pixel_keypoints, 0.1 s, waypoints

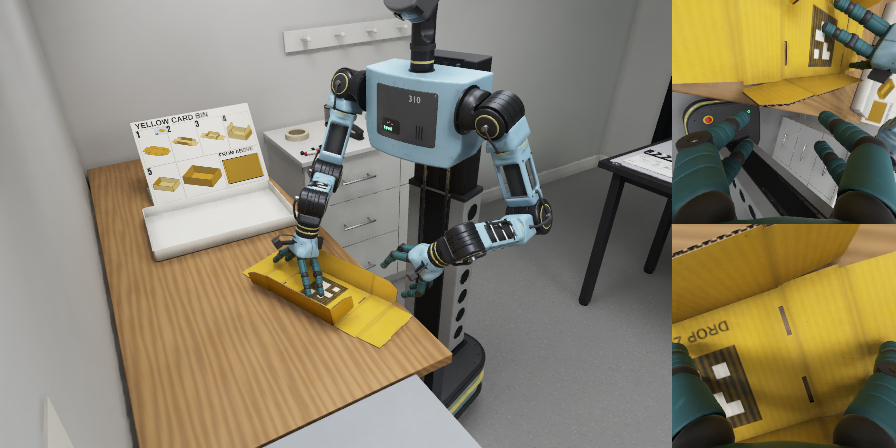R -104 148 1250, -22 91 34, -53 -41 75, 112, tips 19 -95 113, 19 94 113, -19 95 112, -19 -94 113. L 157 126 1163, -52 41 75, -57 -82 6, 70, tips 19 43 131, 19 -43 131, -19 -43 131, -19 43 131. Base. Camera 753, -4 -86 -50

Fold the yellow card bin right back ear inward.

R468525504472605504449567504t500501500i500501499m500496503r500505503 L583541519541548516565593515t500500500i500500500m500500500r500500500 B500500500
